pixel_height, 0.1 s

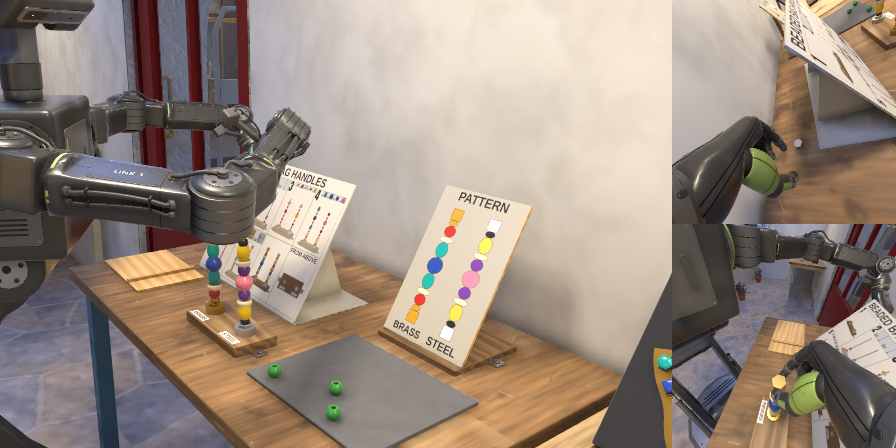R -225 322 1196, -43 87 -23, -46 0 89, 8, tips 16 32 124, 16 64 125, 6 45 63, -10 43 56, -22 42 51. L -184 410 1689, -4 100 -7, -84 1 54, 20, tips 15 -23 124, 15 -72 125, 6 -43 74, -10 -40 67, -22 -39 60. Base. Camera 547, 0 27 96, 100 -2 0

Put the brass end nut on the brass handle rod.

R214212223500500500492t501512496i501488496m500500500r500499500l501499500 L263196136500500500499t500499500i500500500m500500500r500499500l500500500 B500500500
